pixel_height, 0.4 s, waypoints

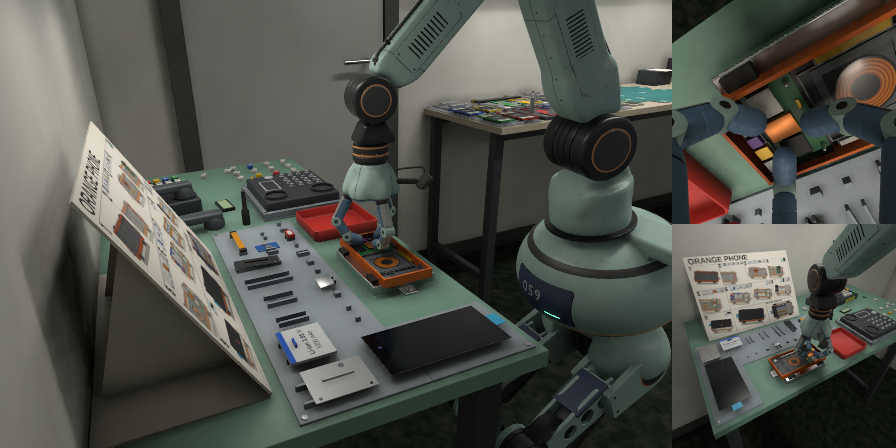R 47 371 800, -1 100 -3, -59 -3 -80, 27, tips 0 -22 133, 18 10 133, -19 11 133. Base. Camera 394, -2 38 92, 100 4 0

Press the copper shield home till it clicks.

R370242024503502500482t500509500i493496500m509495500 B500501500
